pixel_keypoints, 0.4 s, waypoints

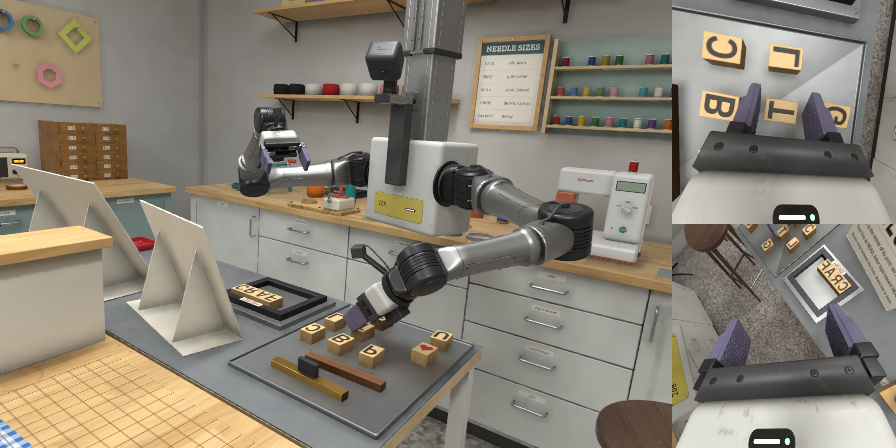R -126 -156 1215, 34 78 -53, -90 11 -42, 94. L 51 182 919, -58 59 56, 63 -12 77, 53. Base. Camera 409, 6 -98 -20

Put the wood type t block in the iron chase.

R438363500 L564593501532635491517645511 B500500500
